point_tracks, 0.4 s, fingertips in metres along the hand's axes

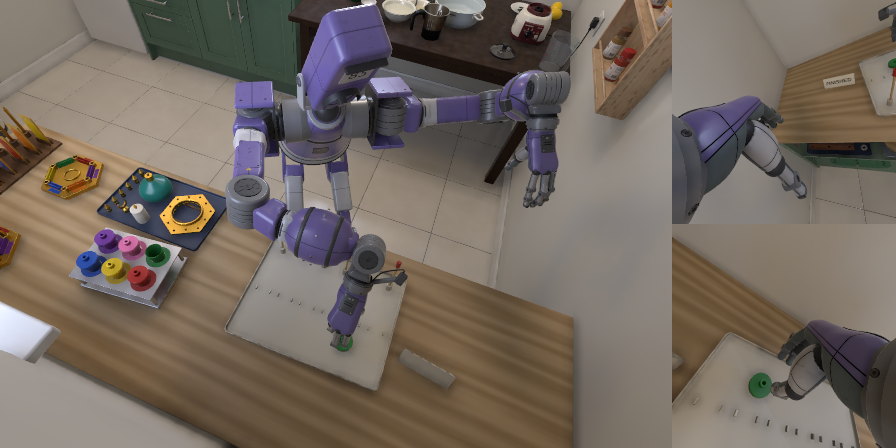R 25 253 846, -6 56 83, -45 72 -52, 38, tips 15 20 124, 24 73 125, 6 73 125, -10 40 66. L 451 -98 875, -5 56 83, -15 -82 55, 96, tips 15 12 123, 21 -106 124, 4 -106 125, -13 -107 122. Base. Camera 944, 5 -56 -83
0: (350.4, 311.2, 0.746)
1: (350.8, 318.6, 0.861)
2: (340.3, 339.9, 0.830)
3 thumb: (0.015, 0.020, 0.124)
4 index: (0.024, 0.073, 0.125)
5 middle: (0.006, 0.073, 0.125)
6 ring: (-0.010, 0.040, 0.066)
10: (544.2, 147.4, 0.776)
11: (508.0, 165.9, 0.907)
12: (528.5, 201.7, 0.844)
13 thumb: (0.015, 0.012, 0.123)
14 index: (0.021, -0.106, 0.124)
15 middle: (0.004, -0.106, 0.125)
16 ring: (-0.013, -0.107, 0.122)
base: (0.000, 0.000, 0.000)

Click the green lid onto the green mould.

0: (349.8, 314.6, 0.758)
1: (350.0, 321.4, 0.873)
2: (339.9, 342.5, 0.843)
3 thumb: (0.015, 0.021, 0.124)
10: (544.0, 147.2, 0.776)
11: (507.8, 165.8, 0.907)
12: (528.3, 201.6, 0.843)
